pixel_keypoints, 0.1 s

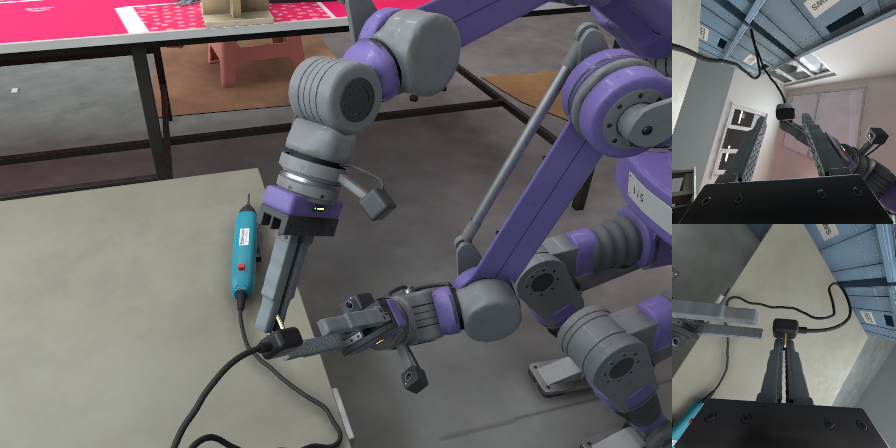R -68 99 610, -28 95 17, -59 -3 -81, 4. L -29 126 642, -60 -3 -80, 69 -52 -49, 52. Camera 1026, 0 -83 -56

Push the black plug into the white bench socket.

R465477500440638497428640503 L526654484
